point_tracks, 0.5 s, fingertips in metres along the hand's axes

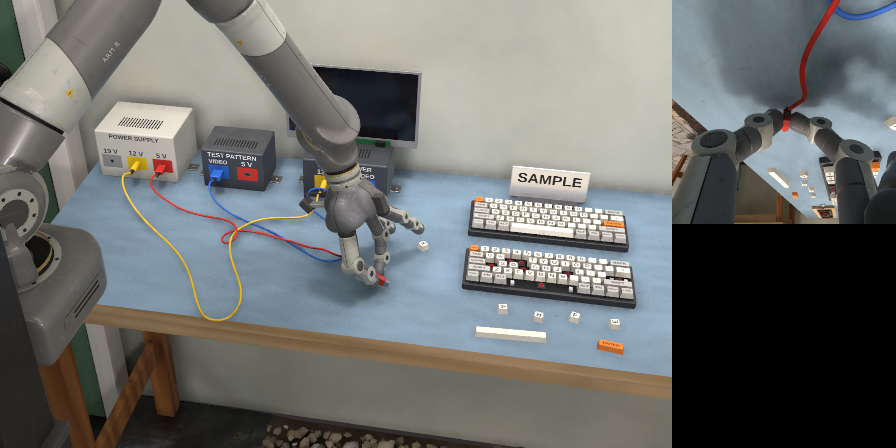R 66 83 1537, 29 86 42, 50 -51 70, 3, tips 0 -12 176, 30 126 155, 0 14 176, -30 126 155. Camera 1822, 0 -81 -58
0: (353.6, 210.7, 1.487)
1: (369.6, 274.1, 1.529)
2: (375.7, 267.1, 1.545)
3 thumb: (0.000, -0.012, 0.176)
4 index: (0.030, 0.126, 0.155)
5 middle: (0.000, 0.014, 0.176)
6 ring: (-0.030, 0.126, 0.155)

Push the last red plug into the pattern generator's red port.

0: (352.8, 216.4, 1.494)
1: (369.4, 278.7, 1.537)
2: (374.7, 272.4, 1.551)
3 thumb: (0.000, 0.004, 0.168)
5 middle: (0.000, -0.006, 0.167)
6 ring: (-0.030, 0.127, 0.155)
